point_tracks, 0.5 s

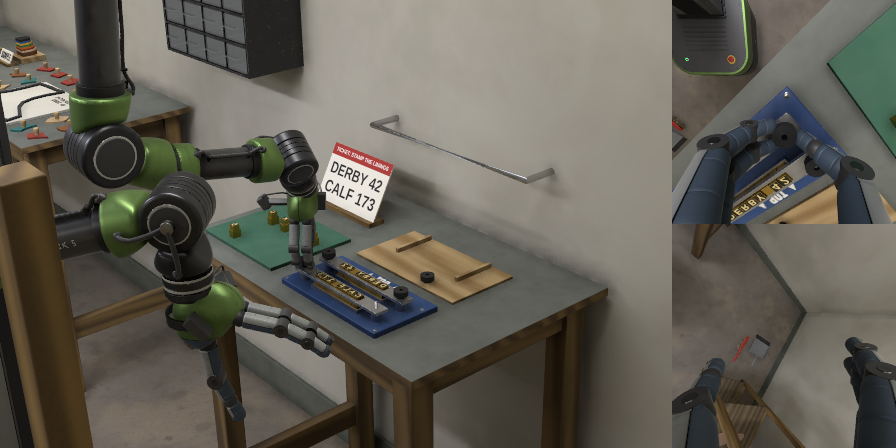R -70 181 1214, 70 68 22, 71 -61 -37, 126, tips 0 -75 146, 12 74 147, -12 74 147. L -56 64 1920, 3 92 39, 17 -39 91, 17, tips 0 19 145, 12 -16 145, -12 -13 145. Base. Camera 888, -4 -91 -41
0: (202.7, 308.6, 1.187)
1: (234.9, 408.7, 1.240)
2: (319.1, 340.9, 1.187)
3: (0.000, -0.075, 0.146)
4: (0.012, 0.074, 0.147)
5: (-0.012, 0.074, 0.147)
10: (302.3, 197.6, 1.873)
11: (306.9, 252.9, 1.936)
12: (303.1, 261.1, 1.903)
13: (0.000, 0.019, 0.145)
14: (0.012, -0.016, 0.145)
15: (-0.012, -0.013, 0.145)
base: (0.000, 0.000, 0.000)

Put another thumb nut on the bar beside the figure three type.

0: (202.3, 309.4, 1.186)
1: (234.5, 409.4, 1.239)
2: (318.8, 341.7, 1.186)
10: (301.4, 197.8, 1.870)
11: (313.8, 252.1, 1.936)
12: (295.4, 261.5, 1.902)
13: (0.000, 0.026, 0.145)
14: (0.012, -0.023, 0.146)
15: (-0.012, -0.023, 0.146)
